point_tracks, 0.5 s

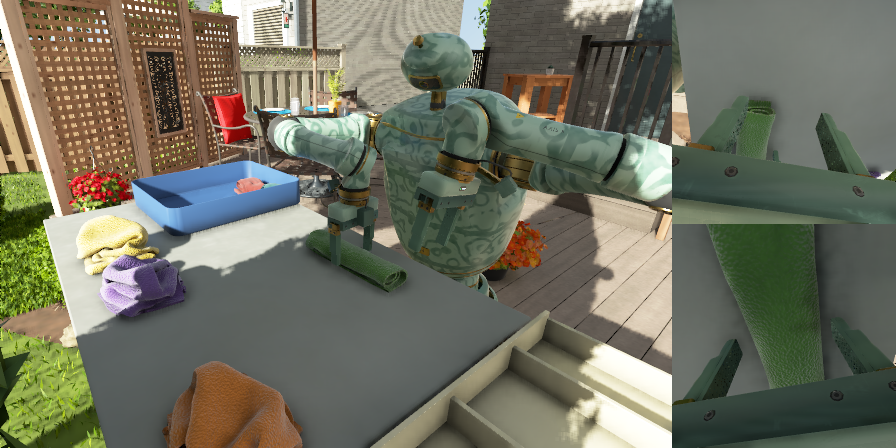R 36 62 868, -1 92 39, 72 -27 64, 92. L 164 29 679, -23 90 38, -74 9 -66, 70. Base. Camera 1232, 1 -92 -39
0: (352.9, 200.2, 0.821)
1: (333.3, 258.8, 0.833)
2: (367.9, 243.2, 0.904)
10: (452.3, 174.6, 0.634)
11: (413.2, 242.5, 0.649)
12: (443.3, 236.5, 0.709)
base: (0.000, 0.000, 0.000)

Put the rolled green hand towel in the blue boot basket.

0: (351.8, 209.1, 0.830)
1: (332.8, 267.1, 0.841)
2: (367.2, 250.8, 0.913)
10: (452.3, 174.7, 0.634)
11: (413.2, 242.6, 0.649)
12: (443.3, 236.6, 0.709)
